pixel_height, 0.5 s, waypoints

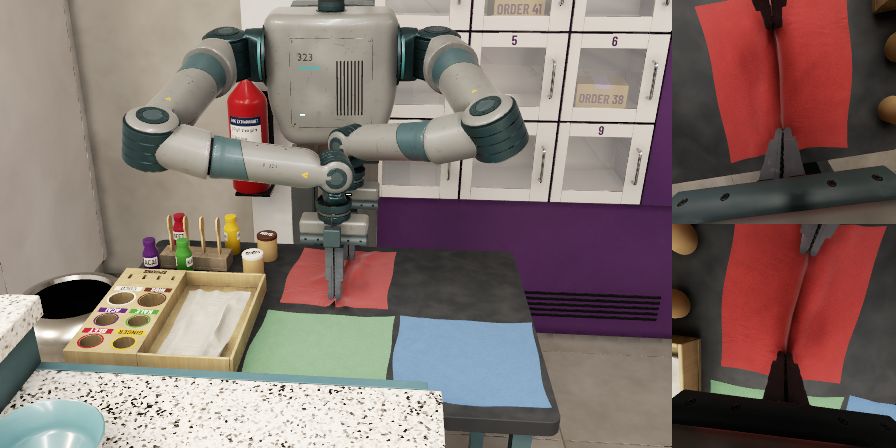R -7 718 1250, 0 100 0, 99 0 -12, 2. L 24 718 1425, 0 100 0, -99 0 12, 2. Base. Camera 731, 0 41 91, 100 1 0

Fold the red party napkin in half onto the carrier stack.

R334287025501500500498 L349248025501499500498 B499500500
